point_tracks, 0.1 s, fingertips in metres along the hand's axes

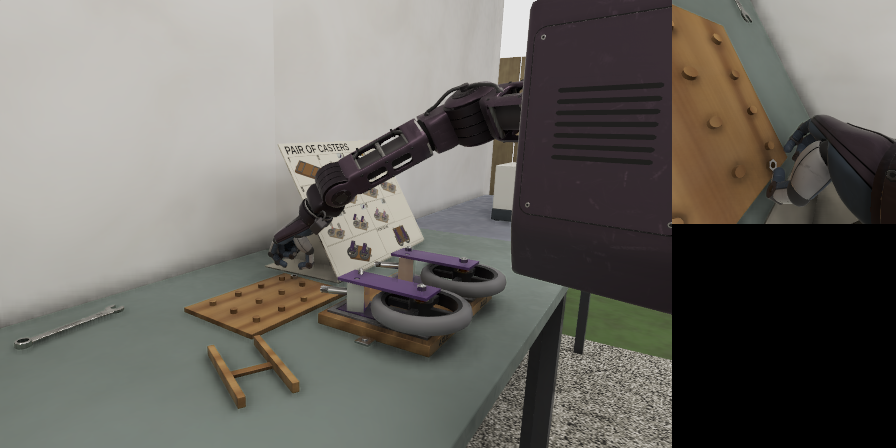R -84 88 918, 7 91 42, -94 -8 33, 13, tips 14 21 90, 14 57 92, 5 37 62, -8 33 55, -18 32 50. Base. Camera 307, 1 -98 -21
0: (285.7, 211.7, 0.868)
1: (300.2, 268.4, 0.912)
2: (284.9, 266.5, 0.923)
3 thumb: (0.014, 0.021, 0.090)
4 index: (0.014, 0.057, 0.092)
5 middle: (0.005, 0.037, 0.062)
6 ring: (-0.008, 0.033, 0.055)
7 little: (-0.018, 0.032, 0.050)
base: (0.000, 0.000, 0.000)

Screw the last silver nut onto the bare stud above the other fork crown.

0: (286.5, 219.8, 0.877)
1: (301.0, 276.0, 0.919)
2: (286.0, 273.9, 0.931)
3 thumb: (0.013, 0.021, 0.090)
4 index: (0.014, 0.058, 0.092)
7 little: (-0.017, 0.033, 0.050)
